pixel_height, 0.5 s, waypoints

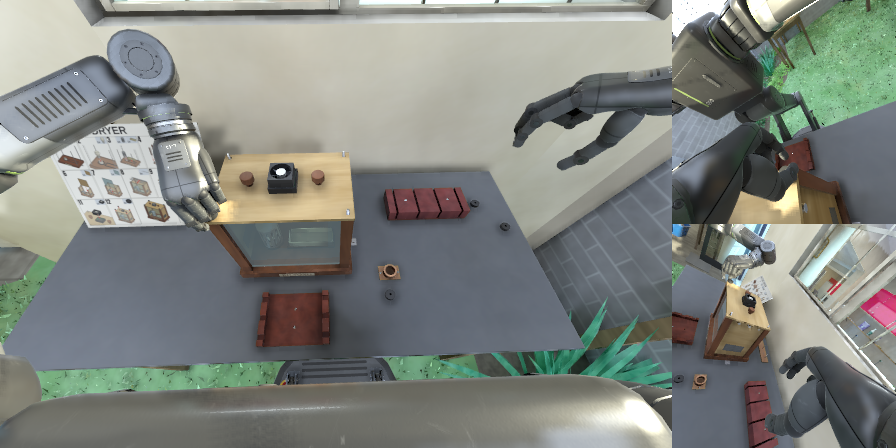R 330 251 309, -17 98 12, -82 -21 53, 61, tips 15 9 125, 24 84 125, 6 84 126, -10 40 66, -22 39 60. L -235 350 250, 0 100 -1, -32 1 95, 0, tips 26 -41 120, 17 -68 126, 7 -42 71, -10 -40 62, -22 -39 56. Base. Head -2 54. Camera 624, 0 83 55, 100 0 0

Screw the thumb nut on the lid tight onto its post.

R544148373500500500499t500500500i500500500m500499500r500500499l501500499 L205213273501499500541t478539503i498496500m500499503r500500503l500500503 B500500500 E500500
